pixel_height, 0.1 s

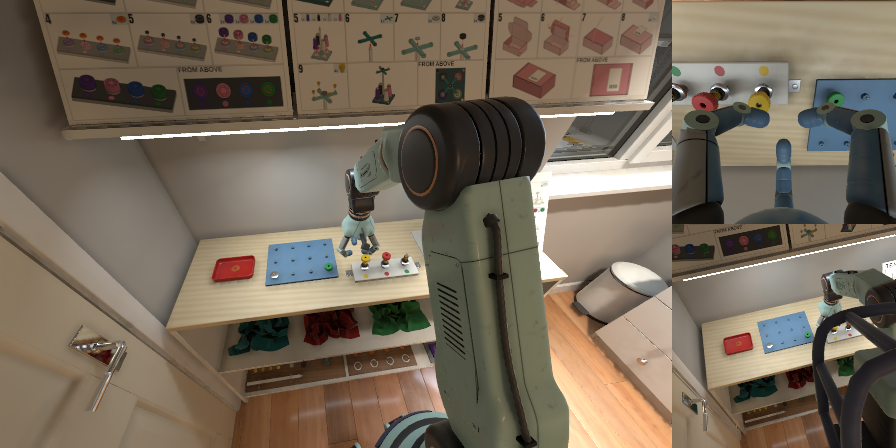R 63 565 503, -1 100 1, -93 -1 38, 35, tips 0 -26 132, 22 12 132, -22 12 132. Base. Head -25 42. Camera 666, 0 67 74, 100 0 0

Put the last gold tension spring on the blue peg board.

R372248101500500499499t500500500i500500500m500500500 B500500500
